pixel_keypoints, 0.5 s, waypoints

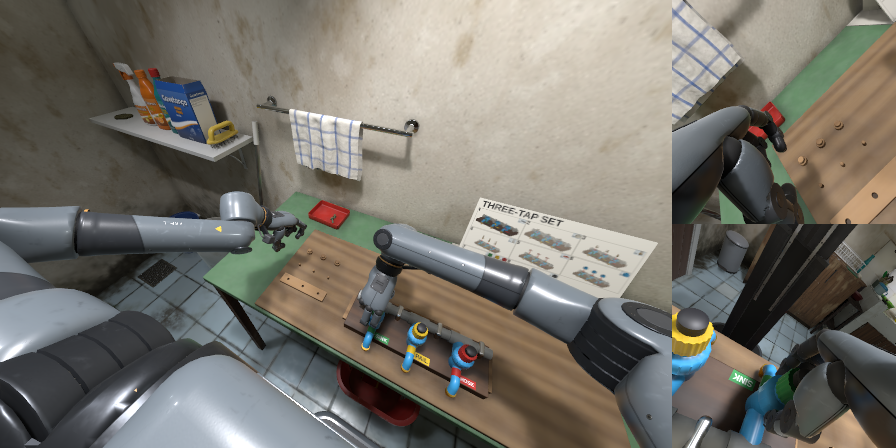R 108 240 605, 0 71 71, -58 58 -58, 36, tips 17 20 124, 26 73 125, 6 72 124, -14 43 56. L -143 56 694, 0 71 70, -61 56 -56, 22, tips 17 -19 107, 26 -73 109, 6 -44 74, -13 -40 66. Base. Camera 704, 0 -72 -70

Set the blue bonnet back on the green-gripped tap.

R546597501547631474532629529t502519496i500489498m499491497r500499500 L447482499449530503457520496t500500500i500500500m500500500r500500500 B500500500
